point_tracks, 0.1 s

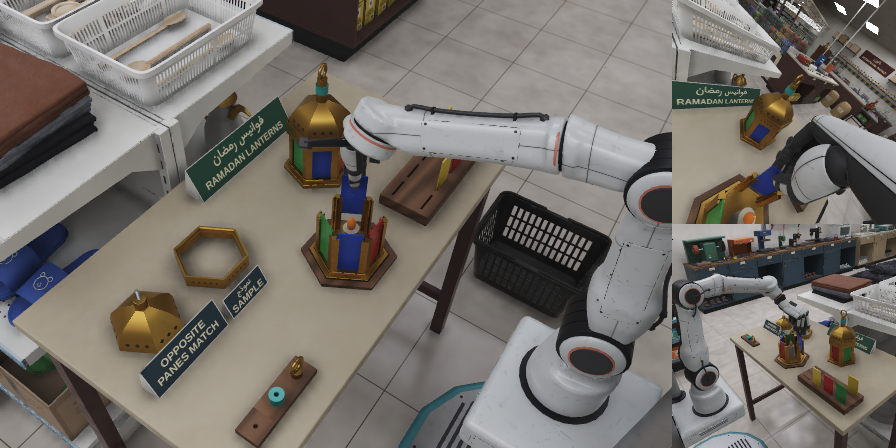R 38 -96 1252, -3 62 79, 3 -79 62, 0, tips 21 56 176, 34 77 178, 9 76 178, -14 61 80, -31 59 72. Base. Camera 1059, 5 -66 -75
0: (357.6, 131.3, 1.158)
1: (353.8, 178.8, 1.246)
2: (353.9, 171.5, 1.258)
3: (0.021, 0.056, 0.176)
4: (0.034, 0.077, 0.178)
5: (0.009, 0.076, 0.178)
6: (-0.014, 0.061, 0.080)
7: (-0.031, 0.059, 0.072)
base: (0.000, 0.000, 0.000)

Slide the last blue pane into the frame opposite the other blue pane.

0: (356.6, 145.1, 1.183)
1: (352.7, 190.7, 1.272)
2: (352.9, 183.3, 1.284)
3: (0.022, 0.065, 0.174)
4: (0.033, 0.073, 0.176)
5: (0.008, 0.072, 0.176)
6: (-0.015, 0.060, 0.080)
7: (-0.030, 0.058, 0.072)
